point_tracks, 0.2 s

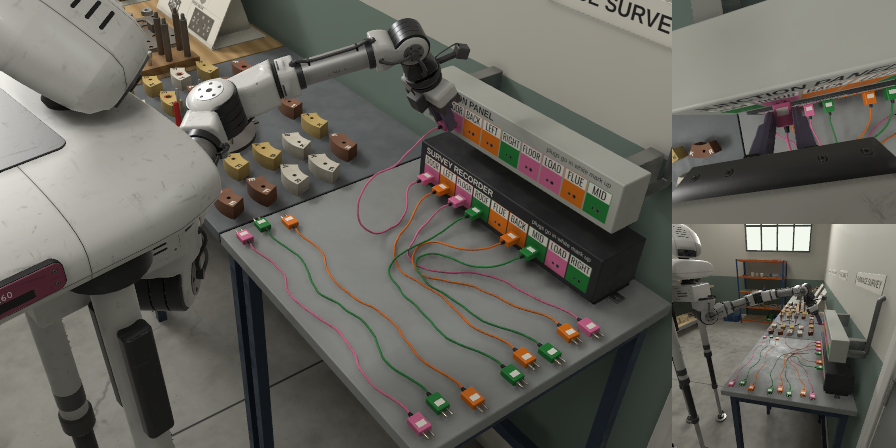R 220 -208 1488, 41 53 75, 56 50 -66, 24. Base. Camera 941, 0 -80 -60
0: (425.4, 79.6, 1.398)
1: (437.1, 115.1, 1.502)
2: (451.4, 124.1, 1.473)
base: (0.000, 0.000, 0.000)

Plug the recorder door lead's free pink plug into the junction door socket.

0: (428.3, 80.5, 1.404)
1: (444.8, 117.0, 1.501)
2: (451.3, 121.0, 1.487)
